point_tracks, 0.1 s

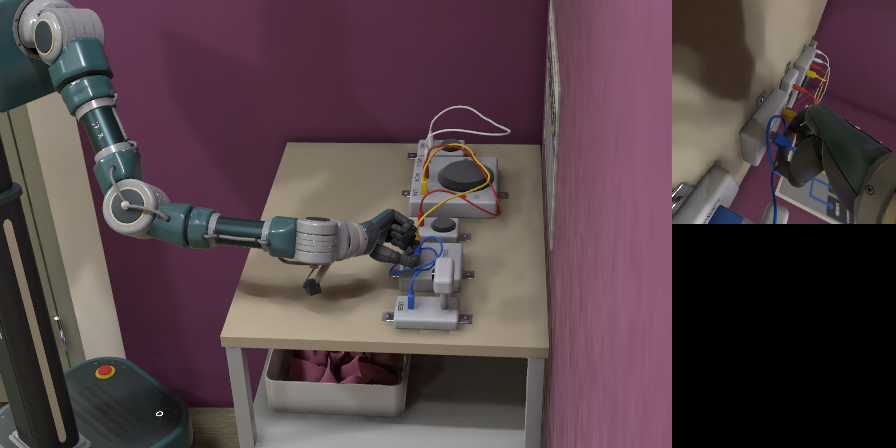R 153 56 1977, 94 34 10, 9 -48 87, 4, tips 18 34 105, 18 60 109, 6 45 63, -10 43 56, -22 41 51. Base. Camera 1981, -6 -84 -54
0: (358.2, 231.5, 1.966)
1: (421.6, 257.9, 1.967)
2: (421.8, 251.2, 1.988)
3: (0.018, 0.034, 0.105)
4: (0.018, 0.060, 0.109)
5: (0.006, 0.045, 0.063)
6: (-0.010, 0.043, 0.056)
7: (-0.022, 0.041, 0.051)
base: (0.000, 0.000, 0.000)

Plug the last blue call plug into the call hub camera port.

0: (356.1, 233.7, 1.969)
1: (419.3, 259.8, 1.971)
2: (419.5, 254.1, 1.989)
3: (0.020, 0.054, 0.093)
4: (0.023, 0.038, 0.093)
5: (0.006, 0.046, 0.063)
7: (-0.021, 0.041, 0.051)
